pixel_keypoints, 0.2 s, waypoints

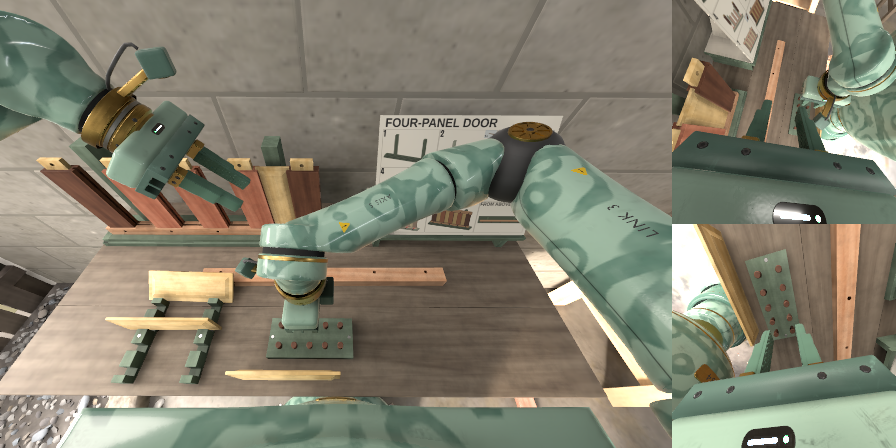R -49 161 427, 0 62 79, 1 -79 62, 32. L -144 -48 331, 67 45 58, 0 79 -61, 34. Base. Head 0 51. Camera 602, 0 -62 -78

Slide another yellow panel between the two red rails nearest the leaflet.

R459589504467651502469608502 L298373492393476481403436484 B500500500 E499499
